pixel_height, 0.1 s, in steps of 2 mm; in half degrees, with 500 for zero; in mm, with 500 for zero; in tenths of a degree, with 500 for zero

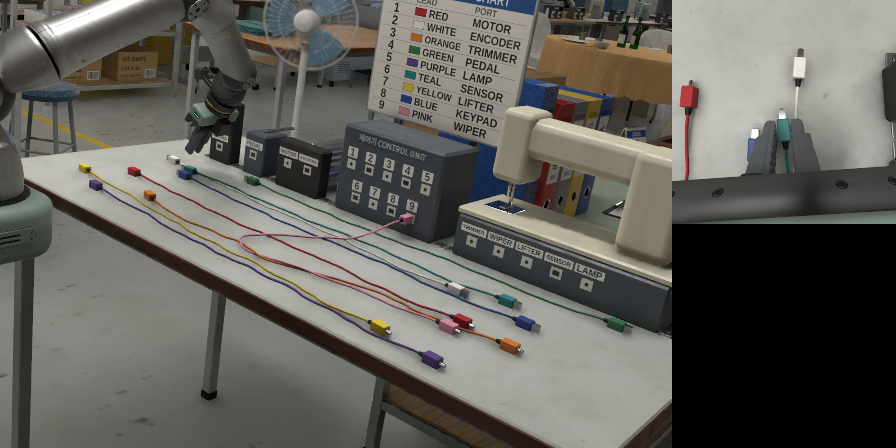R -254 500 1887, -40 87 31, 58 -2 81, 14. Base. Camera 1364, 4 32 95, 99 -14 0

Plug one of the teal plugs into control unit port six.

R191153423514498490500
